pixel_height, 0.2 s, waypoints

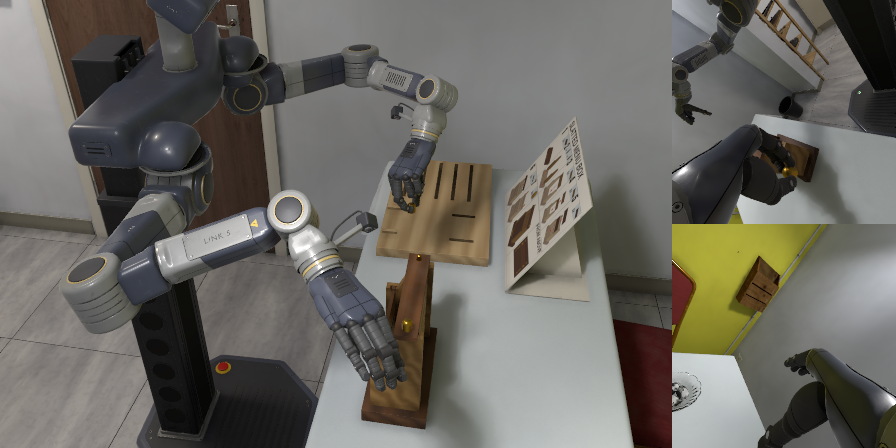R 31 708 662, 21 91 -36, 47 -42 -78, 96, tips 15 -12 123, 21 106 124, 4 106 125, -13 107 122, -28 104 102. L 133 820 1220, 17 97 -19, 73 0 68, 9, tips 15 -31 125, 24 -55 126, 6 -57 125, -11 -43 56, -22 -42 51. Base. Camera 1084, -2 58 81, 100 3 0

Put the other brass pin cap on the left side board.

R373362376t500500500r500500500l500500500 L411211279499504500491t502485495i498509497m500507497r500500500l501501501 B500500500
